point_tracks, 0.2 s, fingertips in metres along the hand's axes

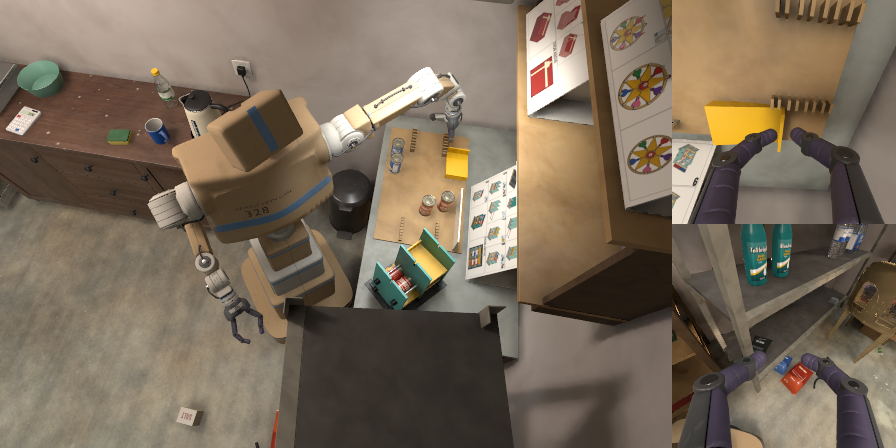R -292 397 1438, 50 85 16, -79 53 -31, 40, tips 0 -29 146, 0 28 147. L 477 -367 1685, 18 44 88, 5 -90 44, 14, tips 0 15 146, 0 -15 147. Base. Camera 2306, -1 -44 -90
0: (234.8, 306.8, 1.419)
1: (260.2, 329.2, 1.447)
2: (245.9, 339.4, 1.428)
3 thumb: (0.000, -0.029, 0.146)
4 index: (0.000, 0.028, 0.147)
10: (451.4, 115.7, 1.579)
11: (449.0, 131.8, 1.692)
12: (449.6, 138.4, 1.677)
13 thumb: (0.000, 0.015, 0.146)
14 index: (0.000, -0.015, 0.147)
base: (0.000, 0.000, 0.000)

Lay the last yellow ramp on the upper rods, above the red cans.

0: (234.8, 306.8, 1.419)
1: (260.2, 329.2, 1.447)
2: (245.8, 339.5, 1.429)
3 thumb: (0.000, -0.028, 0.146)
4 index: (0.000, 0.028, 0.146)
10: (458.2, 120.1, 1.592)
11: (456.9, 134.5, 1.705)
12: (456.6, 141.4, 1.692)
13 thumb: (0.000, 0.016, 0.146)
14 index: (0.000, -0.015, 0.146)
